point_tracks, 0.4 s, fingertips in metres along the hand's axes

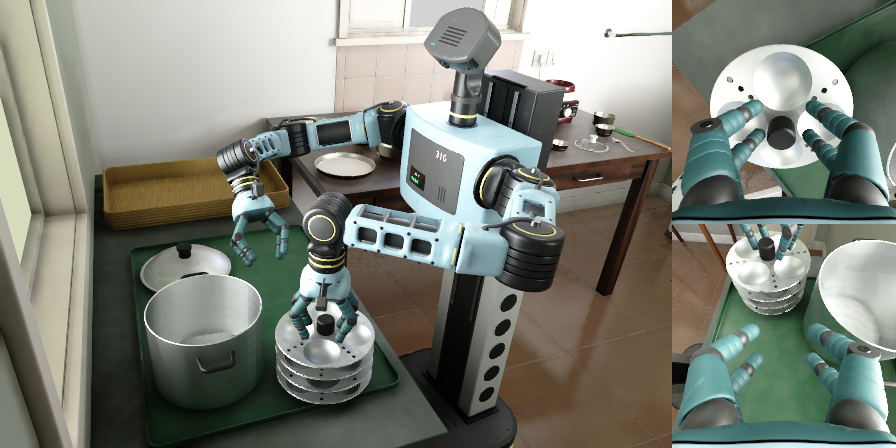R -143 61 1107, 31 92 -24, -89 19 -42, 50, tips 19 -33 131, 19 33 131, -19 33 131, -19 -33 131. L -22 183 960, -5 87 49, -100 -8 5, 44, tips 19 30 131, 19 -30 131, -19 -30 131, -19 30 131. Base. Camera 767, 4 -87 -49
0: (249.0, 199.5, 1.136)
1: (280.8, 249.4, 1.122)
2: (248.5, 256.7, 1.093)
3 thumb: (0.019, -0.033, 0.131)
4 index: (0.019, 0.033, 0.131)
5 middle: (-0.019, 0.033, 0.131)
6 ring: (-0.019, -0.033, 0.131)
10: (325.0, 270.3, 0.901)
11: (304.6, 324.7, 0.961)
12: (340.3, 328.0, 0.958)
13 thumb: (0.019, 0.030, 0.131)
14 index: (0.019, -0.030, 0.131)
15 middle: (-0.019, -0.030, 0.131)
16 ring: (-0.019, 0.030, 0.131)
base: (0.000, 0.000, 0.000)

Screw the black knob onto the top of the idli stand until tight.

0: (249.0, 199.5, 1.136)
1: (280.7, 249.4, 1.122)
2: (248.5, 256.7, 1.093)
4 index: (0.019, 0.033, 0.132)
10: (335.7, 268.1, 0.909)
11: (322.5, 333.5, 0.943)
12: (342.2, 314.9, 0.990)
15 middle: (-0.019, -0.029, 0.131)
